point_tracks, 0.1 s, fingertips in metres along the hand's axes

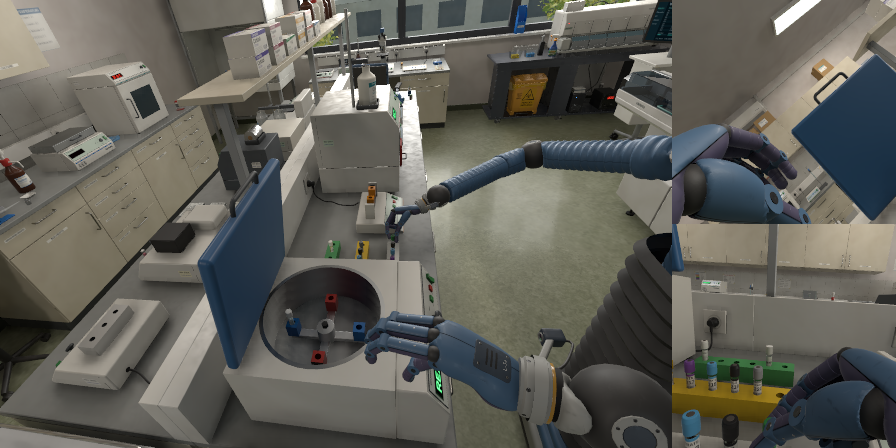R 219 50 1251, -39 92 0, -90 -38 22, 7, tips 16 23 145, 15 52 142, 6 38 72, -9 35 58. L 82 185 445, -62 39 68, 67 71 20, 57, tips 15 -6 144, 23 -77 142, 6 -77 142, -10 -78 138. Camera 1769, -12 -80 -59
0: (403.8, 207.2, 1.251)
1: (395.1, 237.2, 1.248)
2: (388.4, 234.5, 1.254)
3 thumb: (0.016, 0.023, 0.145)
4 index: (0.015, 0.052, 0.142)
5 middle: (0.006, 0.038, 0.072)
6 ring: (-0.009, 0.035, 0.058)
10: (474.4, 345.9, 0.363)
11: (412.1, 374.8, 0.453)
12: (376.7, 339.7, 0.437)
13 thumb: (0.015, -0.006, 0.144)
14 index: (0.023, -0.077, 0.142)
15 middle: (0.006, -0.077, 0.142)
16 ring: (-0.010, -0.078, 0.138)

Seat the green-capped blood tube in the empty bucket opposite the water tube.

0: (403.7, 205.9, 1.248)
1: (394.2, 235.6, 1.246)
2: (389.3, 233.6, 1.250)
3 thumb: (0.015, 0.031, 0.145)
4 index: (0.016, 0.043, 0.138)
5 middle: (0.006, 0.038, 0.069)
6 ring: (-0.009, 0.036, 0.058)
10: (474.4, 345.8, 0.363)
11: (412.0, 374.5, 0.453)
12: (376.9, 339.8, 0.437)
13 thumb: (0.015, -0.006, 0.143)
